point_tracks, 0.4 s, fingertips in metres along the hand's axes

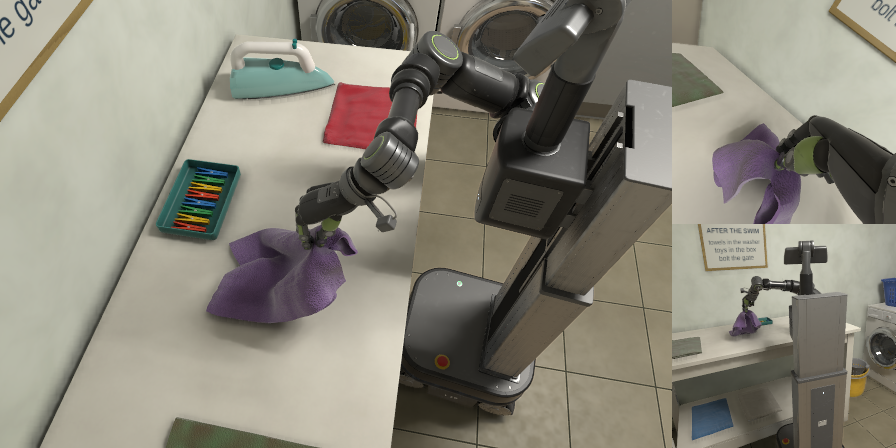R -34 30 865, -3 66 75, -100 -8 3, 3, tips 16 45 113, 24 65 113, 8 64 117, -12 48 55, -26 45 51. Camera 1560, -3 -54 -84
0: (316.2, 191.7, 0.775)
1: (322.2, 240.4, 0.864)
2: (309.3, 239.4, 0.865)
3 thumb: (0.016, 0.045, 0.113)
4 index: (0.024, 0.065, 0.113)
5 middle: (0.008, 0.064, 0.117)
6 ring: (-0.012, 0.048, 0.055)
7 little: (-0.026, 0.045, 0.051)

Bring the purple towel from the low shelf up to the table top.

0: (336.0, 209.5, 0.799)
1: (353.1, 254.1, 0.885)
2: (342.3, 254.3, 0.890)
3 thumb: (0.022, 0.077, 0.095)
4 index: (0.024, 0.055, 0.110)
5 middle: (0.004, 0.039, 0.105)
6 ring: (-0.012, 0.047, 0.056)
